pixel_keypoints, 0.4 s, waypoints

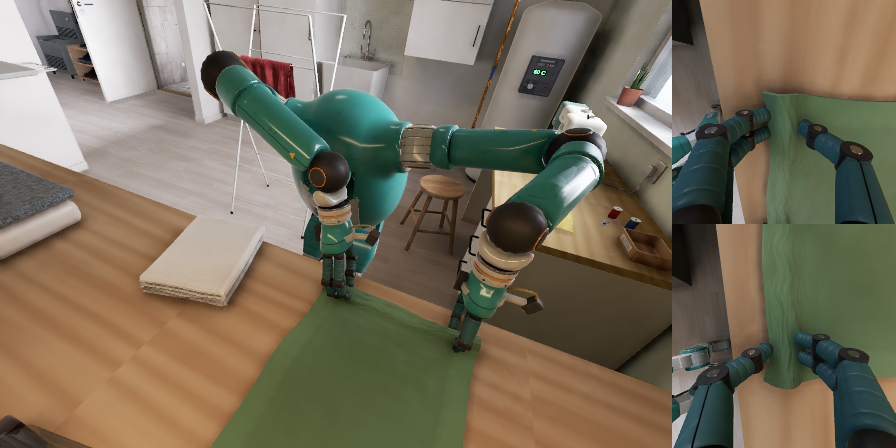R 19 126 610, 14 92 37, -41 39 -82, 23, tips 0 -21 145, 12 19 147, -12 21 147. L 220 200 543, -11 83 54, -42 46 -79, 26, tips 0 22 145, 12 -21 146, -12 -21 146. Camera 483, 8 -80 -60

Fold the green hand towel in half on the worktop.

R500515492510590484504602502t500507500i500492500m500492500 L646599494620681504621660486t500492500i500506500m500506500
